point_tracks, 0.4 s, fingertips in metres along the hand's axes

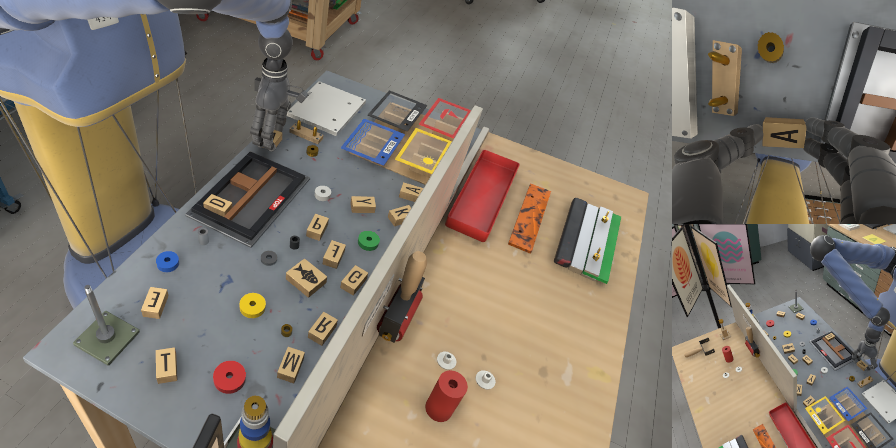R -165 -233 1419, -11 67 73, -36 66 -66, 51, tips 0 -37 176, 15 37 178, -15 37 178. Base. Camera 938, 11 -67 -73
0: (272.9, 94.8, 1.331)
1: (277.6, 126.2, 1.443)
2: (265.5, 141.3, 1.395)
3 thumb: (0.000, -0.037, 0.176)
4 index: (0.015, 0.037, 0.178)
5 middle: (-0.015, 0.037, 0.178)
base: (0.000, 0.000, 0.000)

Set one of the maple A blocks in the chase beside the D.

0: (265.3, 84.0, 1.285)
1: (274.6, 118.7, 1.391)
2: (261.8, 130.7, 1.358)
3 thumb: (0.000, -0.029, 0.174)
4 index: (0.015, 0.029, 0.176)
5 middle: (-0.015, 0.029, 0.176)
